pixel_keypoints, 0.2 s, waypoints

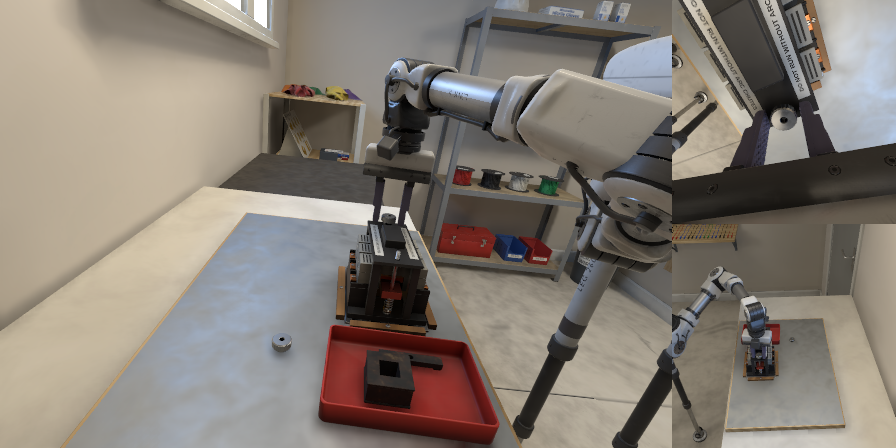R 96 -15 623, -10 92 38, -97 -17 15, 34. Base. Camera 364, 10 -92 -38

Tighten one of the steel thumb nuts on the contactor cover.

R563387501560489504543485497 B500500500
